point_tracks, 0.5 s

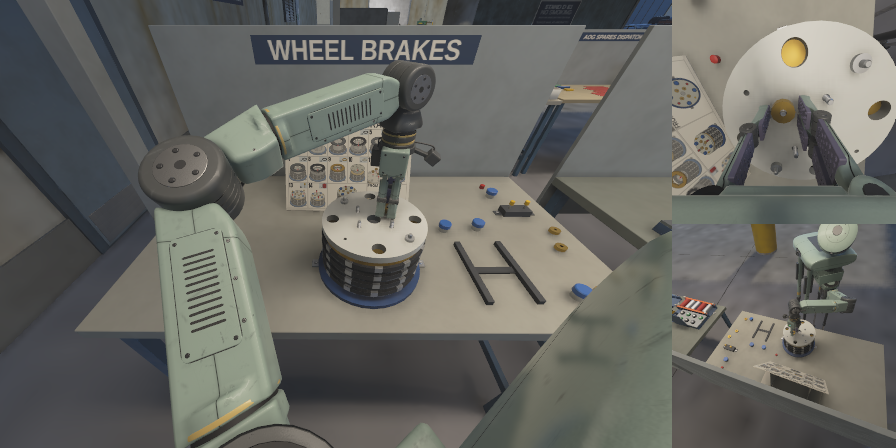R 120 -45 563, 0 77 64, -27 62 -74, 35. Base. Head -34 40. Camera 507, 0 -77 -64
0: (394.2, 155.2, 0.486)
1: (387.5, 197.3, 0.584)
2: (384.9, 210.5, 0.543)
base: (0.000, 0.000, 0.000)
head: (-0.599, 0.699)

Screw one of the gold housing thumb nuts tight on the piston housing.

0: (394.7, 155.4, 0.484)
1: (376.6, 199.5, 0.576)
2: (396.9, 208.6, 0.547)
head: (-0.598, 0.699)
